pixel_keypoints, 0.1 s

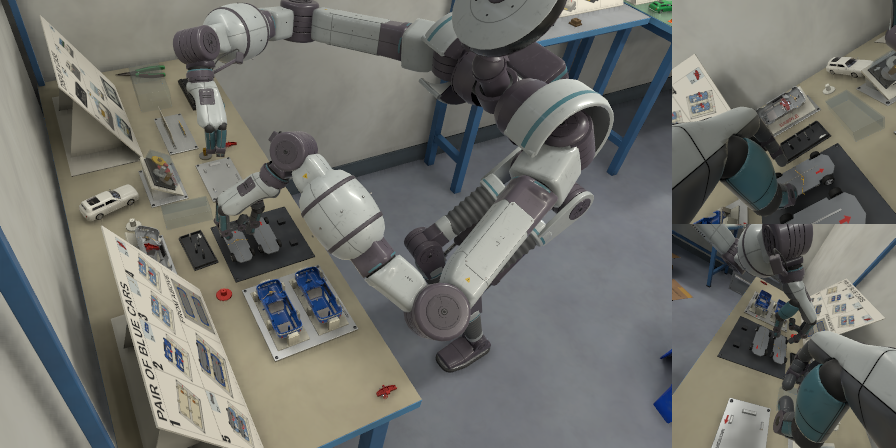R -294 -185 1389, -6 71 70, 22 69 -69, 1, tips 24 43 134, 27 74 136, 9 54 93. L -223 16 1288, -11 69 71, 89 -25 38, 15, tips 21 -33 153, 23 -83 154, 8 -54 93. Base. Camera 998, 5 -71 -70

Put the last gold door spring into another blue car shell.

R377327500382385498382391502t500499500i500499500m500500500 L402453502412506502394512500t500499500i499500500m500500500 B500500500
